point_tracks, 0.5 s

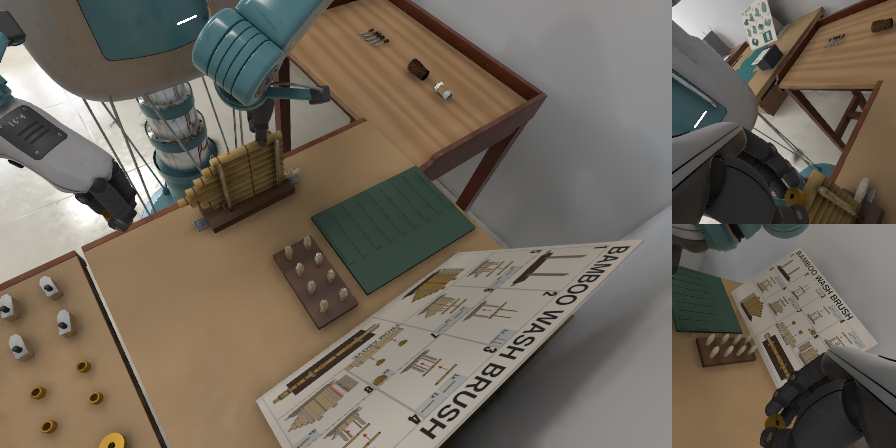R -254 -15 421, -9 54 84, 91 38 -15, 10, tips 16 33 124, 24 57 126, 6 58 125. L -121 -146 593, -8 55 83, 22 82 -52, 18, tips 15 -31 124, 24 -63 125, 6 -64 126. Base. Camera 586, 9 -54 -84
0: (51.2, 129.9, 0.320)
1: (98.6, 204.8, 0.423)
2: (120.4, 214.7, 0.419)
3: (0.016, 0.033, 0.124)
4: (0.024, 0.057, 0.126)
5: (0.006, 0.058, 0.125)
10: (250.6, 62.0, 0.493)
11: (260.3, 139.1, 0.583)
12: (257.5, 122.5, 0.603)
13: (0.015, -0.031, 0.124)
14: (0.024, -0.063, 0.125)
15: (0.006, -0.064, 0.126)
base: (0.000, 0.000, 0.000)

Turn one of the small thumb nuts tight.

0: (52.2, 129.6, 0.320)
1: (102.8, 206.2, 0.422)
2: (117.4, 212.9, 0.419)
3: (0.016, 0.042, 0.121)
4: (0.023, 0.052, 0.124)
5: (0.006, 0.053, 0.123)
10: (251.5, 62.3, 0.494)
11: (271.5, 133.0, 0.593)
12: (248.2, 127.8, 0.596)
13: (0.015, -0.030, 0.124)
